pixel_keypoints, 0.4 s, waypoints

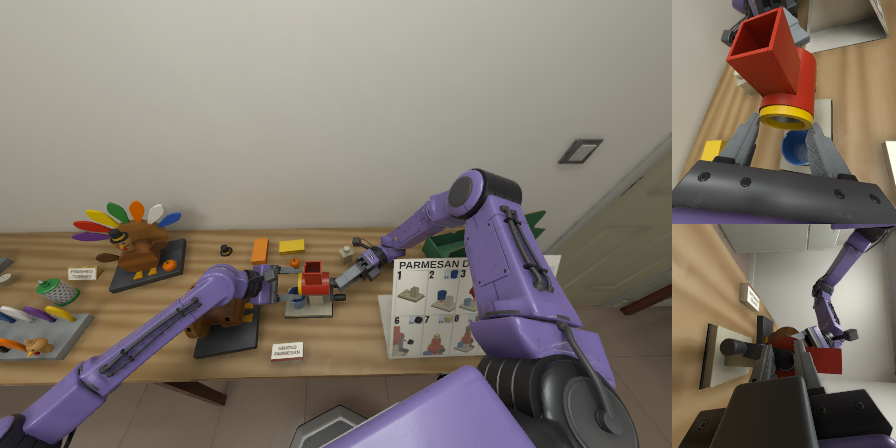R 13 172 641, -80 50 -33, 0 -55 -84, 26. L -115 172 641, 70 18 69, 3 96 -27, 59. Base. Camera 1547, 0 -71 -71

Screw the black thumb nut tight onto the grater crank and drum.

R535555510504590483504585519 L420595497460606509460570491 B500500500
